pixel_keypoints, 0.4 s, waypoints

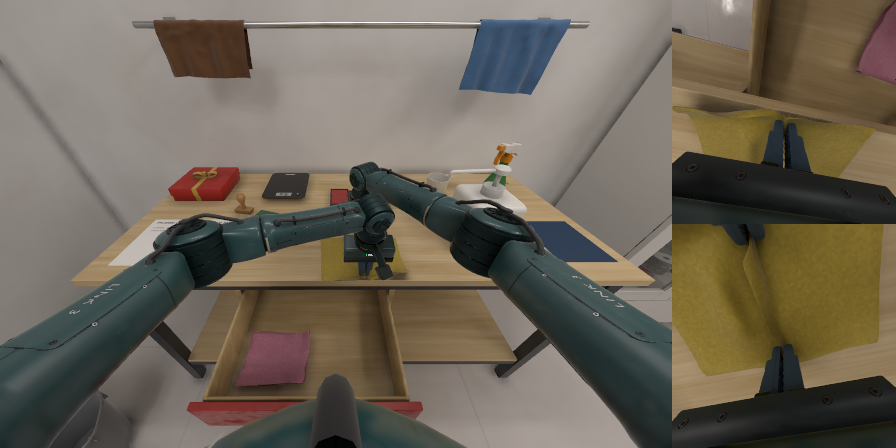R 70 43 679, 0 76 65, -100 0 -1, 2. L 73 120 579, 0 67 74, -100 0 0, 4. Base. Head 0 38. Camera 1216, 0 -79 -61

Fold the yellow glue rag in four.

R525468493528516494517517494 L533521490521565491534565492
